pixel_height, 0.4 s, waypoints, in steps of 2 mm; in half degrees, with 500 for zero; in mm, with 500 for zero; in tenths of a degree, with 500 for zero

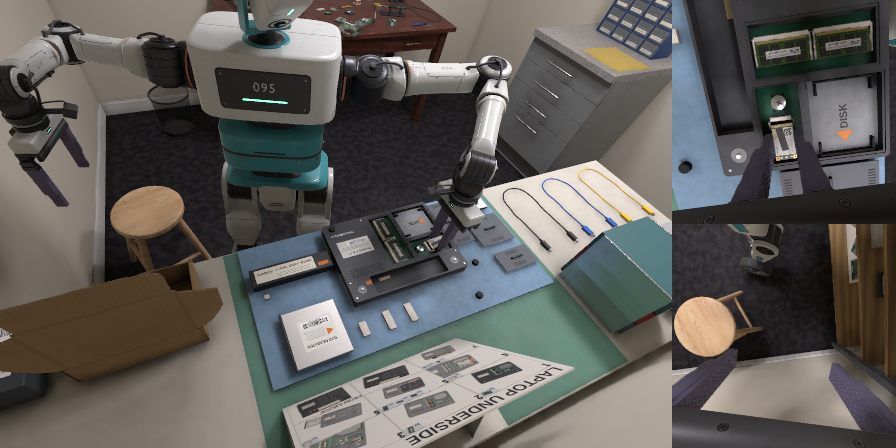R -600 654 618, 0 100 0, 10 0 -100, 128. L 347 718 550, 0 100 0, -38 0 93, 27. Base. Camera 1631, 7 77 63, 100 -9 0

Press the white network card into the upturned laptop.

R071180488 L439235465500500500515 B500500500
